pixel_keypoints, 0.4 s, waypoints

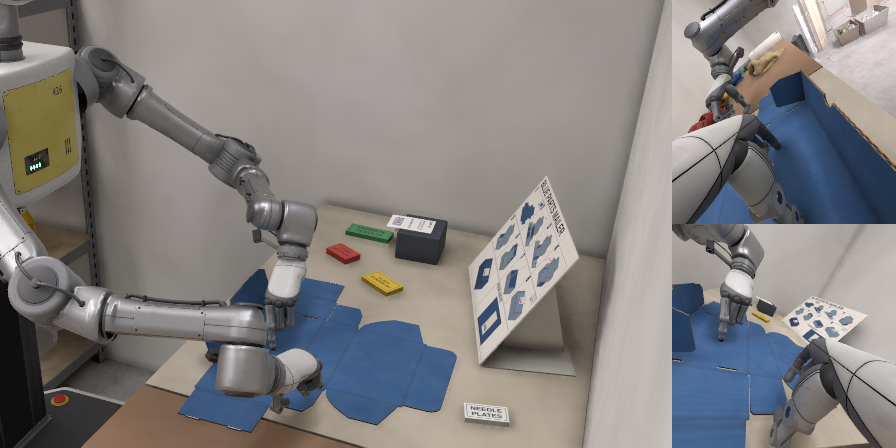R -72 308 1420, 5 71 71, 69 -53 48, 24, tips 15 23 122, 17 79 124, 7 47 80, -11 44 71. L -121 220 1632, -4 91 42, 15 -41 90, 63, tips 10 4 133, 14 -105 135, 7 -47 78, -11 -44 70. Base. Camera 1696, 5 -90 -43

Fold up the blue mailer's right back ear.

R454700504450770502469745504t501500501i500500500m500500499r500500500 L441589506443649504436679508t500497501i503502501m500500500r500500500 B500500500
